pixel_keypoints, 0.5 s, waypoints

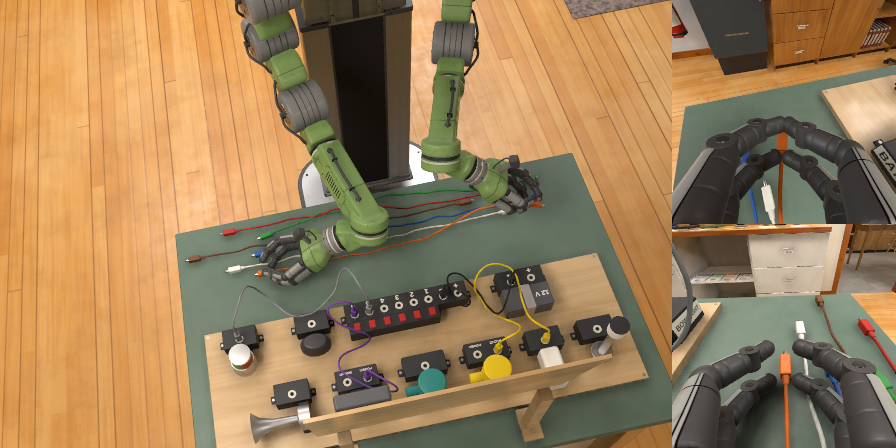R -146 98 1648, -86 38 33, -18 -85 50, 16, tips 18 -16 146, 18 16 147, -18 15 147, -18 -15 147. L 426 -56 1609, 84 35 41, -12 87 -48, 0, tips 18 4 145, 18 -5 145, -18 -9 146, -18 6 146. Base. Camera 1496, -8 -49 -87

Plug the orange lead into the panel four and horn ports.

R480534500435570502433557498t500508501i500492500m500493500r500508500 L651430500t500470478i500543464m500546463r500457463 B500500500
